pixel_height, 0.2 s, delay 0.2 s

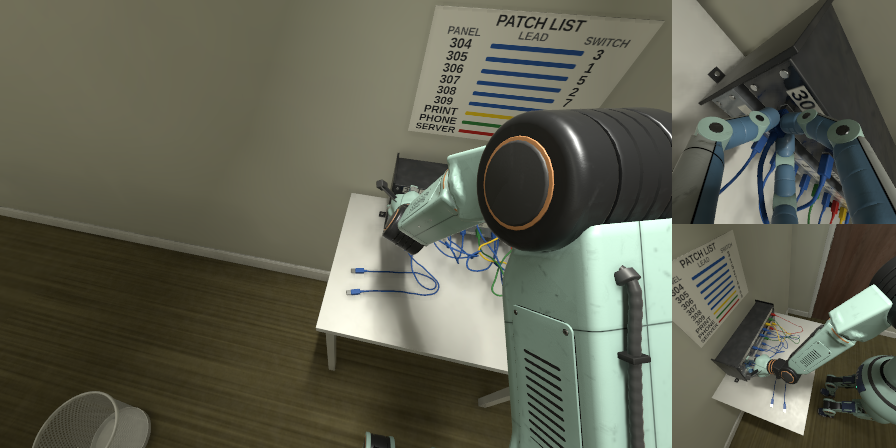R 198 584 543, 24 54 81, 93 -36 -3, 6, tips 0 -13 147, 5 2 143, -12 8 147. Base. Camera 758, 0 78 62, 100 0 0

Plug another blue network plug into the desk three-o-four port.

R408198174501500500494t499516491i494496497m518486487 B500500500
